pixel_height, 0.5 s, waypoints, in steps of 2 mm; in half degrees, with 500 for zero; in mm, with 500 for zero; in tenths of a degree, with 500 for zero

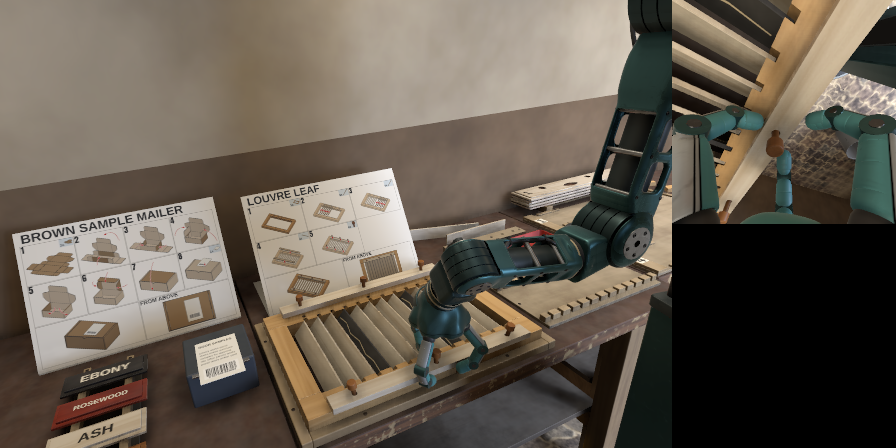R 143 528 565, 2 100 -5, 39 -5 -92, 53, tips 0 -34 139, 31 18 139, -31 18 139. Base. Camera 1369, -3 38 92, 100 8 0

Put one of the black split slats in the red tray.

R436351442497505504499i500500500m501499500 B500500500
